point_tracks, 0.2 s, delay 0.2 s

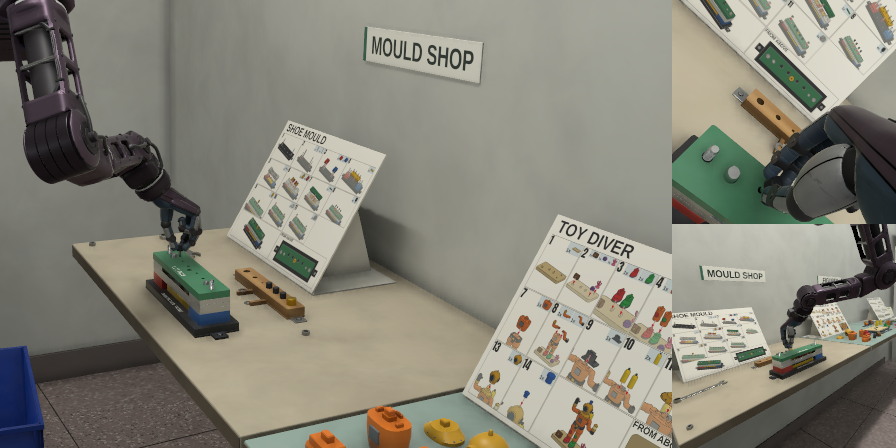R -285 36 1657, -4 96 27, 87 -10 48, 4, tips 12 30 105, 20 46 106, 5 47 106, -8 35 50, -18 34 45. Base. Camera 594, 4 -96 -27
0: (178.7, 178.8, 1.625)
1: (172.6, 243.5, 1.651)
2: (185.3, 242.1, 1.663)
3: (0.012, 0.030, 0.105)
4: (0.020, 0.046, 0.106)
5: (0.005, 0.047, 0.106)
6: (-0.008, 0.035, 0.050)
7: (-0.018, 0.034, 0.045)
base: (0.000, 0.000, 0.000)

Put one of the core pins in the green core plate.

0: (180.9, 183.7, 1.626)
1: (176.4, 248.0, 1.655)
2: (186.8, 246.7, 1.664)
3: (0.014, 0.037, 0.103)
4: (0.019, 0.041, 0.105)
5: (0.005, 0.044, 0.104)
6: (-0.008, 0.036, 0.050)
7: (-0.018, 0.034, 0.046)
